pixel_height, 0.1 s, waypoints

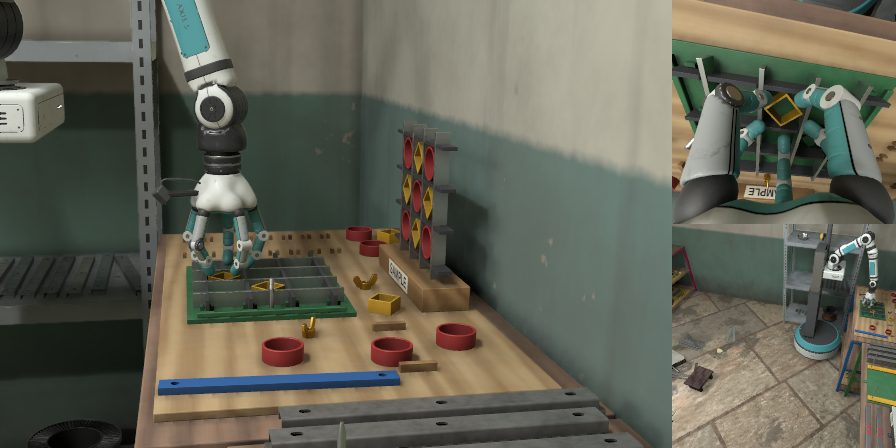R -176 351 1315, 1 100 0, 57 -1 82, 54, tips 0 -36 146, 32 -10 146, 20 28 146, -20 28 146, -32 -11 146. Base. Camera 414, 0 21 98, 100 -1 0

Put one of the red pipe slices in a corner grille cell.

R243258093499501500532t500485500i516495500m509513500r491513500l484495500 B500500500
